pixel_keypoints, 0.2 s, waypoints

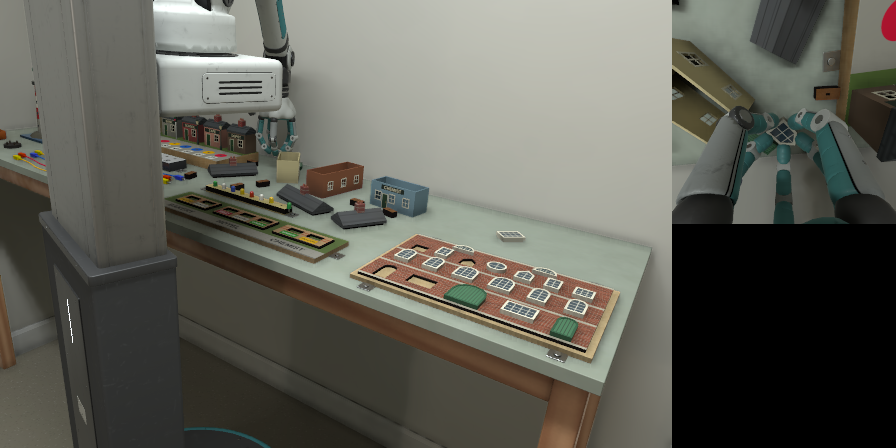R -169 -216 1520, -6 94 35, 11 -34 93, 29, tips 0 -24 147, 20 -7 146, 13 18 147, -13 18 146, -21 -7 146. Base. Camera 1244, 6 -94 -35

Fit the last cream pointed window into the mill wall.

R447309479444376484446372475t500503499i495501498m496496498r503497498l505502498 B500500500
